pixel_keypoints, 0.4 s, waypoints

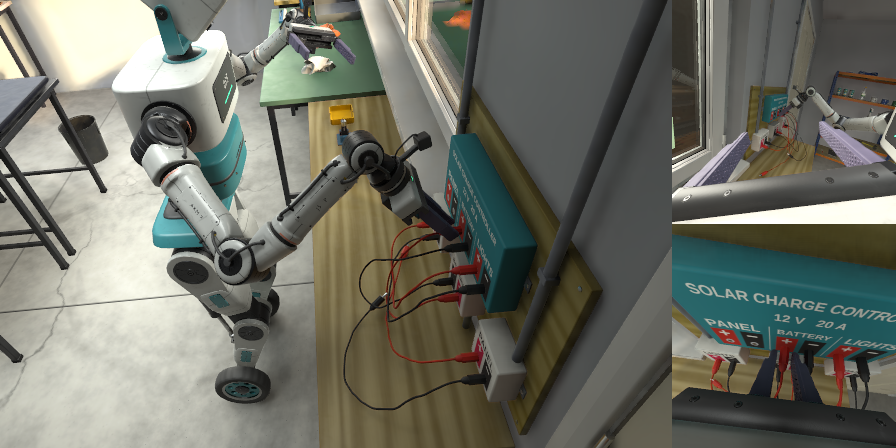R 225 7 889, 70 50 52, 5 68 -73, 25. L -18 -457 1214, 39 66 -64, -89 8 -45, 128. Base. Camera 948, -7 -73 -68

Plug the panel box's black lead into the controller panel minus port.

R553450486590490485593510490 L477223500 B500500500
